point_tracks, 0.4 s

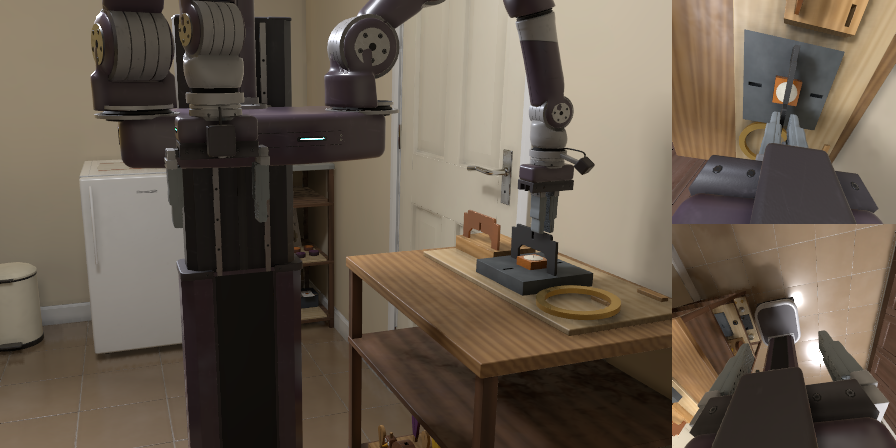R -147 -13 828, 0 97 23, -95 7 -31, 94. L 409 4 1294, 0 97 23, 94 -8 33, 13. Base. Camera 426, 0 -97 -23
0: (215.0, 117.2, 0.801)
1: (263.1, 209.9, 0.846)
2: (172.8, 215.9, 0.811)
10: (545.9, 164.8, 1.266)
11: (548.4, 224.3, 1.300)
12: (534.7, 225.7, 1.289)
base: (0.000, 0.000, 0.000)

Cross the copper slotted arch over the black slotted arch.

0: (214.4, 117.4, 0.800)
1: (262.7, 210.0, 0.845)
2: (172.4, 216.2, 0.810)
10: (532.2, 138.4, 1.299)
11: (539.6, 196.9, 1.336)
12: (515.7, 198.6, 1.316)
